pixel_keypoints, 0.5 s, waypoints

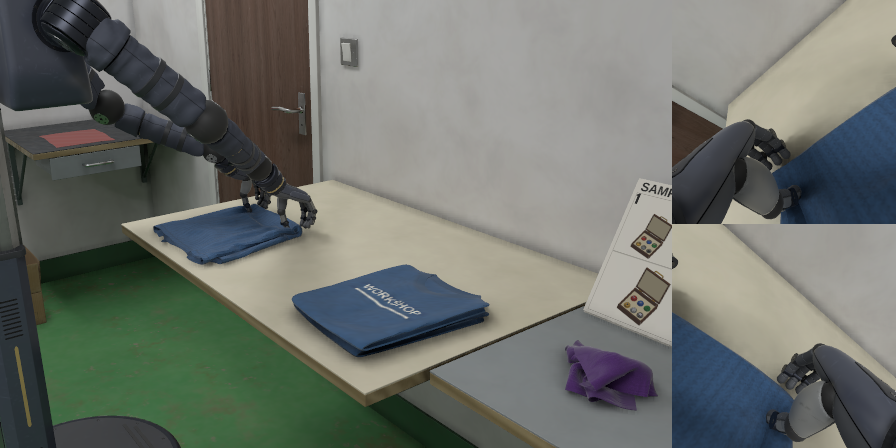R -111 2 2051, 8 93 36, 81 -27 53, 36, tips 15 21 125, 21 71 126, 4 71 126, -12 70 121, -28 72 109. L -234 -52 2215, 8 93 36, -81 27 -52, 35, tips 15 -21 124, 21 -72 125, 4 -71 125, -13 -70 121, -27 -72 109. Base. Camera 1489, -2 -95 -32

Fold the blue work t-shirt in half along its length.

R451410489449475490463469488t500502500i500500500m500499500r500501500l500500500 L413389490411450491425444489t500499500i500501500m500501500r500499500l500499500
